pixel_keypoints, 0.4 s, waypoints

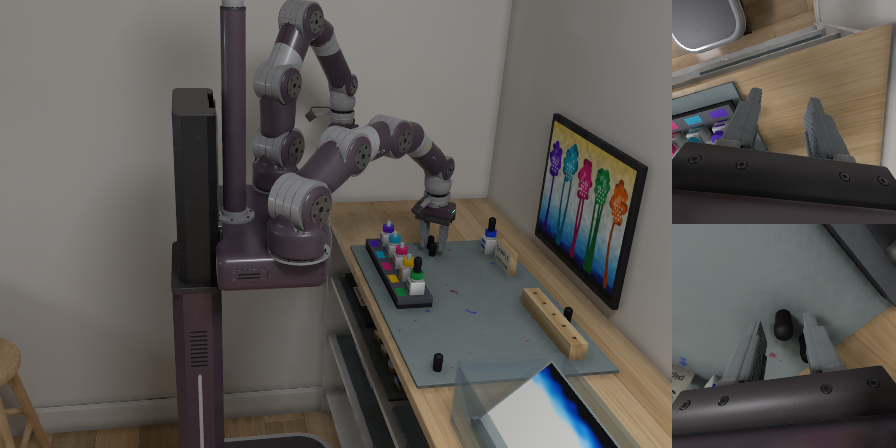R 262 52 2063, -1 89 45, -87 -23 43, 41. L 11 -170 2146, -4 92 40, 28 -37 88, 46. Base. Camera 898, 4 -92 -40

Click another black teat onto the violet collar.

R599474502606538502585530502 B500500500
